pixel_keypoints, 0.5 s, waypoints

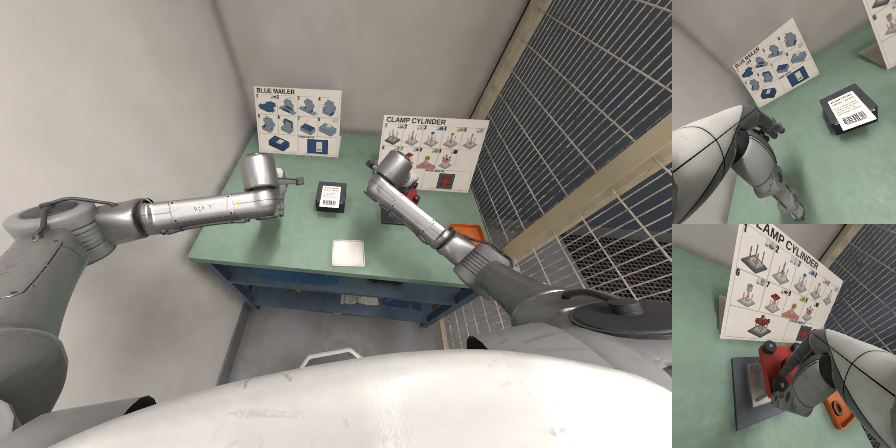R 228 -109 835, 0 58 82, 72 -57 40, 13, tips 15 30 134, 17 70 135, 7 47 72, -10 43 64. L -173 -85 732, 0 58 81, 16 80 -57, 104, tips 9 10 133, 25 -112 135, 6 -113 135, -11 -113 131. Base. Camera 756, 0 -58 -82

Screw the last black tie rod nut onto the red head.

R568418500563461493557450506t500499500i499503500m499500509r500500507 L438417499 B500500500
